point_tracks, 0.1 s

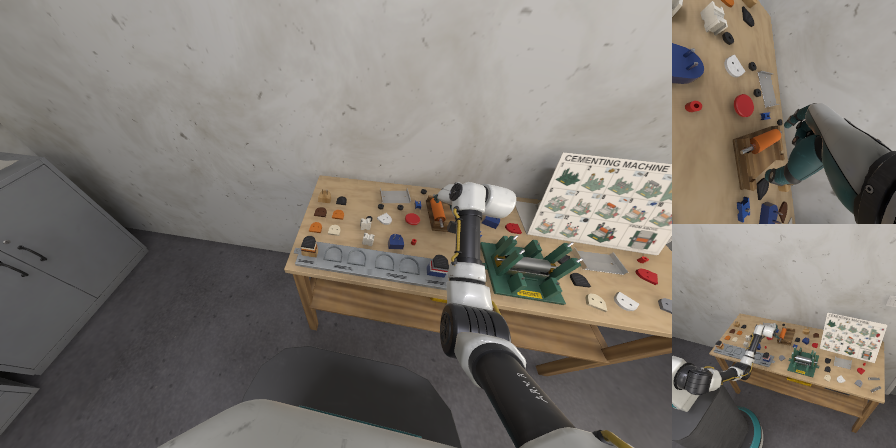R 381 -53 762, 38 32 87, -56 -67 48, 52, tips 15 1 125, 15 92 126, 6 44 75, -10 40 67, -21 39 60. Base. Camera 687, -1 -65 -76
0: (449.4, 192.2, 0.657)
1: (455.7, 214.4, 0.744)
2: (438.6, 200.9, 0.779)
3: (0.015, 0.001, 0.125)
4: (0.015, 0.092, 0.126)
5: (0.006, 0.044, 0.075)
6: (-0.010, 0.040, 0.067)
7: (-0.021, 0.039, 0.060)
base: (0.000, 0.000, 0.000)

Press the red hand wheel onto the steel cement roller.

0: (428.0, 196.6, 0.696)
1: (438.2, 213.0, 0.786)
2: (420.8, 201.9, 0.819)
3: (0.015, 0.001, 0.124)
4: (0.015, 0.093, 0.125)
5: (0.006, 0.043, 0.074)
